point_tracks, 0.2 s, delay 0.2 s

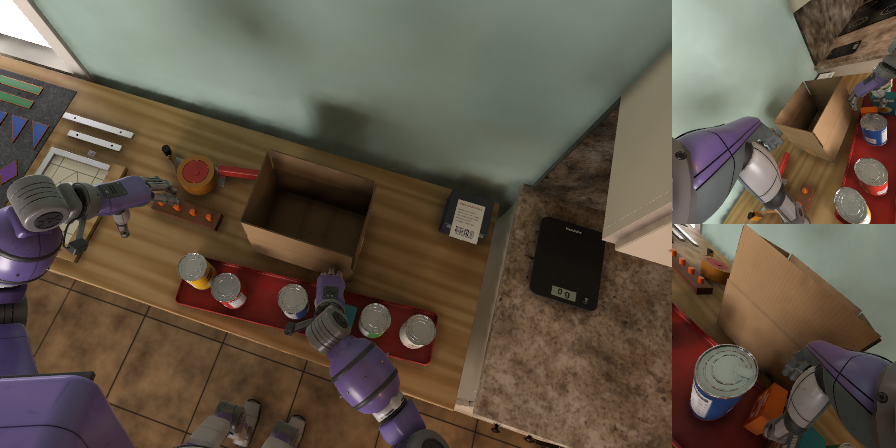R -25 182 1114, -1 34 94, 7 -94 34, 71, tips 15 5 125, 21 90 125, 4 92 125, -13 92 122. L -378 -17 904, 0 34 94, -77 60 -22, 96, tips 16 12 123, 21 -106 124, 4 -107 126, -13 -107 122. Base. Camera 1219, 1 -34 -94
0: (324.3, 285.8, 1.001)
1: (323.7, 314.2, 1.098)
2: (326.4, 278.0, 1.129)
3: (0.015, 0.005, 0.125)
4: (0.021, 0.090, 0.125)
5: (0.004, 0.092, 0.125)
6: (-0.013, 0.092, 0.122)
10: (122.2, 190.1, 0.792)
11: (123.8, 231.7, 0.892)
12: (173.0, 197.7, 0.917)
13: (0.016, 0.012, 0.123)
14: (0.021, -0.106, 0.124)
15: (0.004, -0.107, 0.126)
16: (-0.013, -0.107, 0.122)
base: (0.000, 0.000, 0.000)

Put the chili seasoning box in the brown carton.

0: (324.4, 288.6, 1.037)
1: (323.8, 316.5, 1.134)
2: (326.6, 279.9, 1.166)
3: (0.015, 0.002, 0.124)
4: (0.021, 0.092, 0.125)
5: (0.004, 0.093, 0.125)
10: (122.2, 190.0, 0.792)
11: (123.8, 231.6, 0.892)
12: (173.1, 197.7, 0.917)
13: (0.015, 0.012, 0.123)
